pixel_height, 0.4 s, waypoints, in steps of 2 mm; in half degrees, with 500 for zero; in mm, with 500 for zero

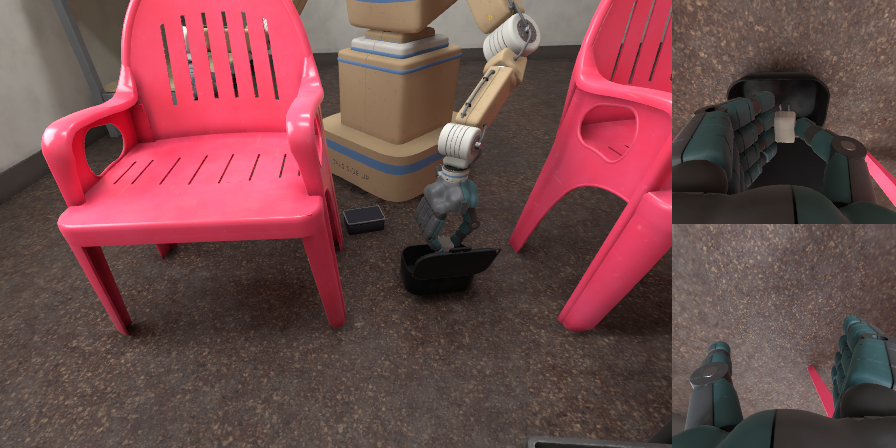R -443 441 1190, 0 100 1, 65 0 -76, 156, tips 0 -96 181, 43 93 184, 14 93 184, -14 93 184, -43 93 184. L 258 601 739, 0 100 -4, 100 0 9, 26, tips 0 28 180, 43 -23 183, 14 -24 183, -14 -24 183, -43 -23 183. Camera 743, -3 59 81, 100 4 0

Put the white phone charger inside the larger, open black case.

R211125151500500500500 L440258036497499499485t500482494i500508497m500510497r500510497l500508497
